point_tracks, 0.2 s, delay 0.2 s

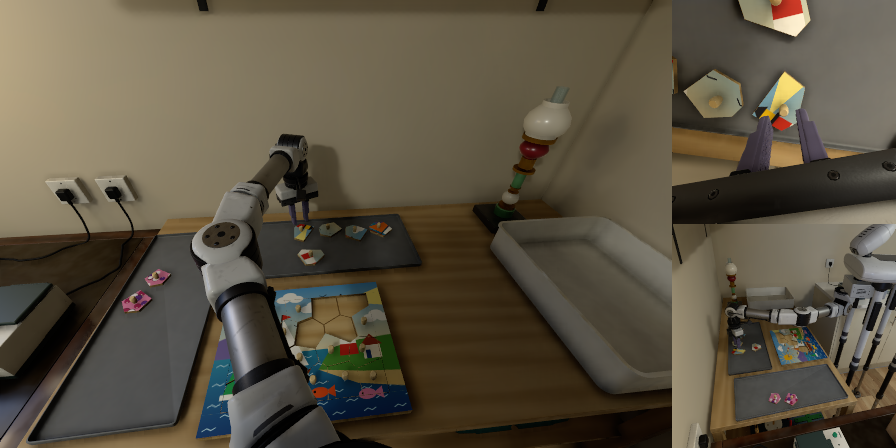R -110 -18 818, 0 79 62, -88 30 -38, 27. Base. Camera 560, 0 -78 -62
0: (295.3, 182.7, 0.744)
1: (306.0, 215.0, 0.827)
2: (291.8, 219.5, 0.809)
base: (0.000, 0.000, 0.000)

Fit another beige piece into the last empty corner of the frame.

0: (296.1, 187.8, 0.756)
1: (306.5, 218.9, 0.840)
2: (292.4, 223.4, 0.822)
